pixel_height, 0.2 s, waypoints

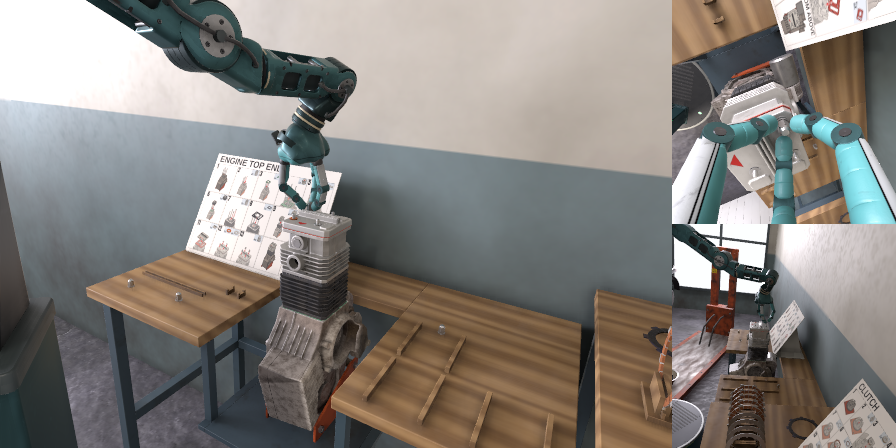R -42 236 844, 13 98 14, 97 -15 17, 16, tips 0 -17 152, 14 8 152, -14 8 152. Base. Camera 485, 1 32 95, 100 -4 0

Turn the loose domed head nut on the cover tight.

R309201248496444488501t500501500i500500500m501499500 B500500500
